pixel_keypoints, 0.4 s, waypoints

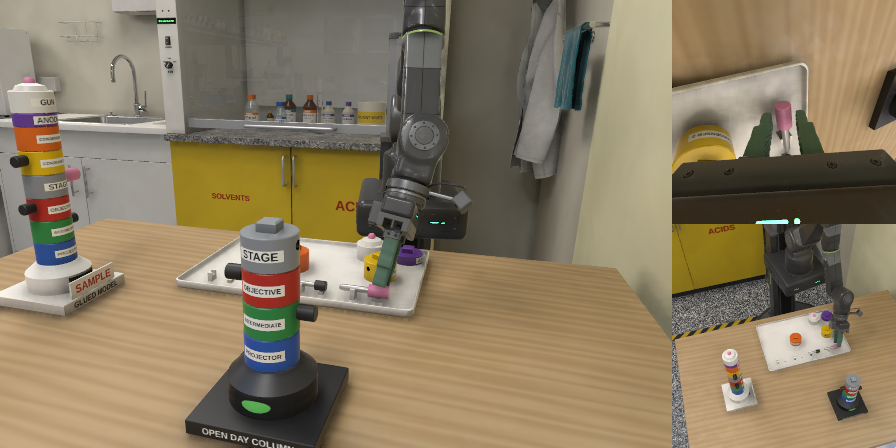R 71 84 750, -28 96 -7, -23 -14 -96, 27. Base. Camera 331, 1 -96 -28

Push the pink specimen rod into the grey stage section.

R564479499545591499541590499 B500500500
